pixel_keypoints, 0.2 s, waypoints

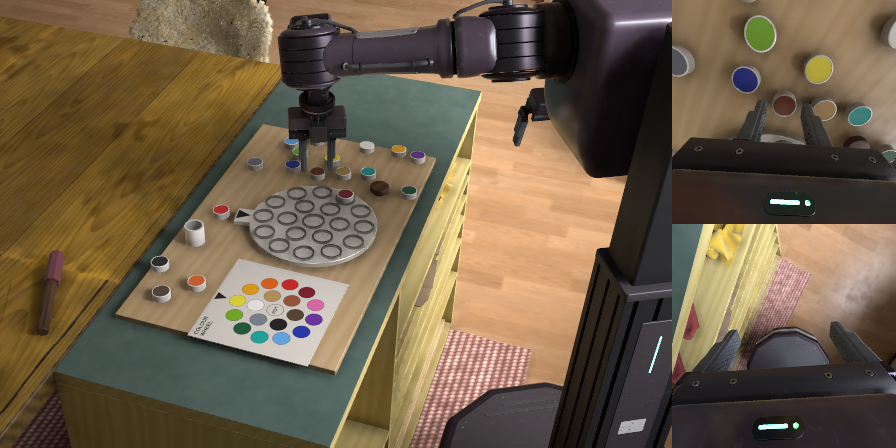R 423 -176 1914, -8 60 79, 98 -10 17, 110. L -38 -121 1900, -1 79 61, 100 -4 8, 42. Base. Camera 1100, 2 -80 -61

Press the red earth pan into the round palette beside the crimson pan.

R722304501677372500737364500 L481340505491417504470417505 B500500500
